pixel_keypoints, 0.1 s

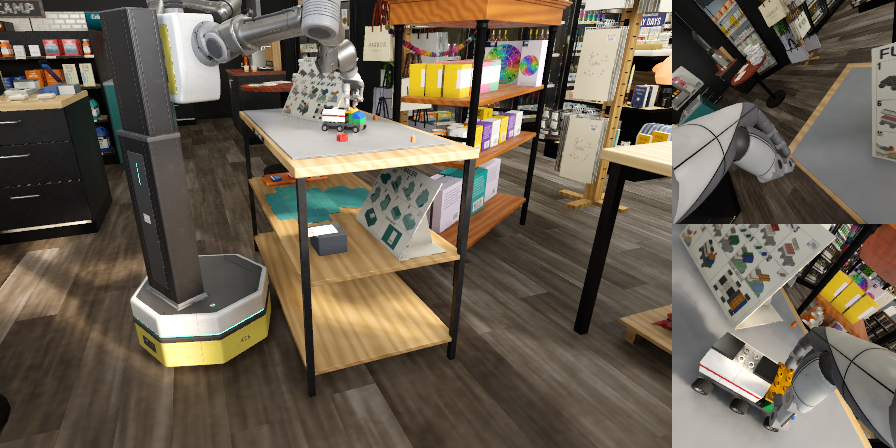R 59 -448 1671, 1 92 40, 41 -37 84, 28, tips 15 20 123, 17 80 123, 7 48 68, -11 47 60. L -428 -815 2040, 1 92 38, -11 38 -92, 0, tips 17 -40 134, 17 -61 135, 7 -47 80, -11 -43 71. Base. Camera 1167, -2 -92 -38

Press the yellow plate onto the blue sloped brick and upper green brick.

R514278499513327503516325495t500508499i501493498m500500500r500500500 L407202500409244500411244500t500500500i500500500m500500500r500501499 B500500500
